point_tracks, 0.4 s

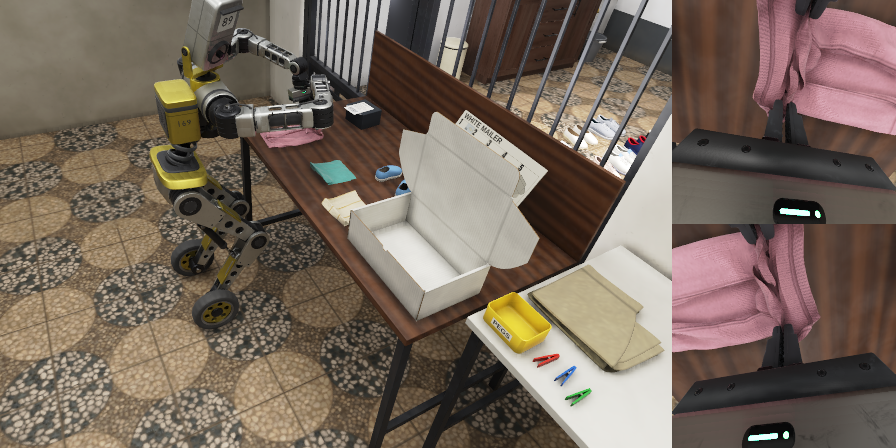R -76 -409 1992, -5 63 78, 86 -36 35, 3. L -133 -475 2064, 9 80 60, -87 36 -34, 6. Base. Camera 1824, 8 -76 -64
0: (317.3, 101.2, 1.899)
1: (314.3, 125.8, 1.988)
2: (319.2, 124.2, 1.996)
10: (300.6, 86.2, 1.993)
11: (301.7, 113.9, 2.060)
12: (307.0, 112.3, 2.069)
base: (0.000, 0.000, 0.000)

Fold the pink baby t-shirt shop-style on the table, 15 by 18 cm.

0: (316.6, 101.2, 1.898)
1: (313.9, 125.8, 1.987)
2: (318.2, 124.4, 1.994)
10: (299.8, 86.2, 1.992)
11: (300.7, 114.0, 2.058)
12: (306.4, 112.2, 2.068)
